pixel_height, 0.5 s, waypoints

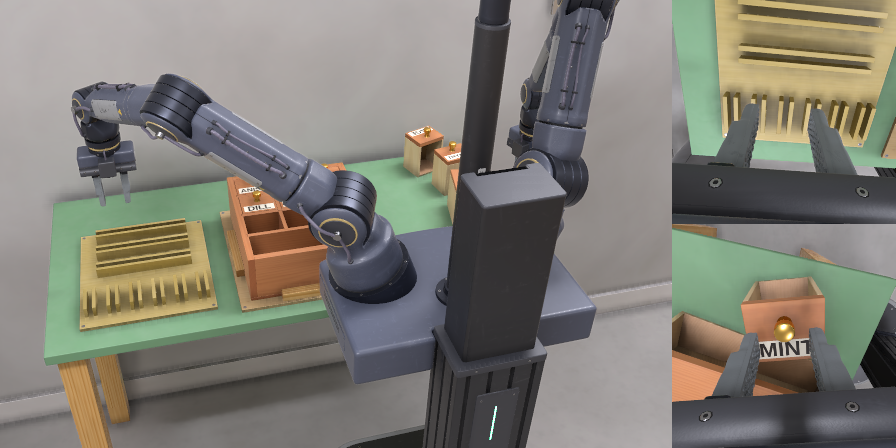R 441 1002 1532, 0 100 0, 52 0 -86, 40. L -465 942 1372, 1 100 0, 97 0 24, 40. Base. Camera 1147, 0 59 81, 100 0 0

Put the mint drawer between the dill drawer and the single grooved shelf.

R523190116500500500500 L114197206500500500500 B500500500
